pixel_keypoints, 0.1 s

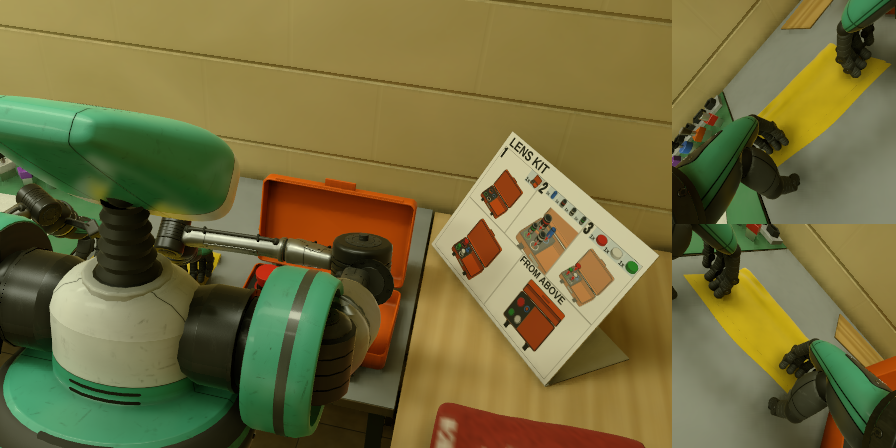R -299 125 1352, -5 84 53, 1 -53 85, 46, tips 15 17 124, 22 77 125, 4 78 125, -12 78 121, -28 80 109. L -481 87 1385, -9 84 53, -42 45 -79, 45, tips 15 -17 124, 21 -77 125, 4 -77 125, -13 -78 122, -27 -80 109. Base. Camera 950, 5 -79 -60

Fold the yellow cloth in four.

R343513498345603499351576496t500500500i500499501m500499501r500500500l500500500 L257484498249572496274546500t500499500i500500500m499500500r500500500l500501500 B500500500
